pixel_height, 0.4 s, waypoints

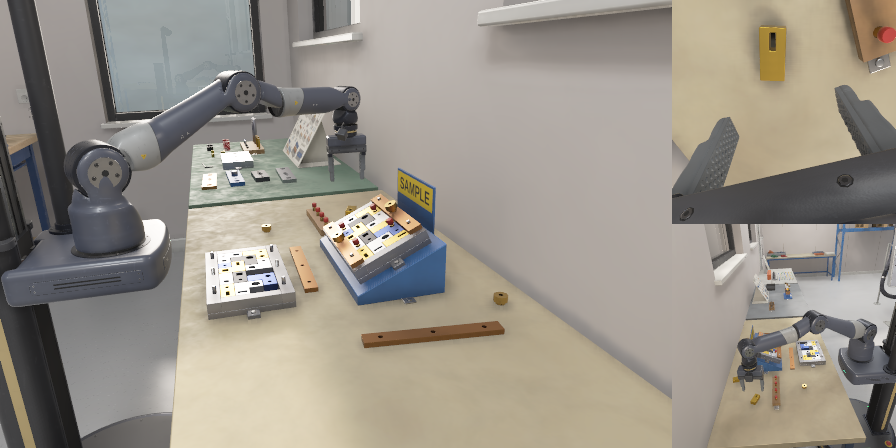R 22 345 1457, 0 100 0, -99 0 -16, 79. Base. Camera 457, -1 32 95, 100 3 0

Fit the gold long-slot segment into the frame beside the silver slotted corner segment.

R347177109500505500479 B500500500
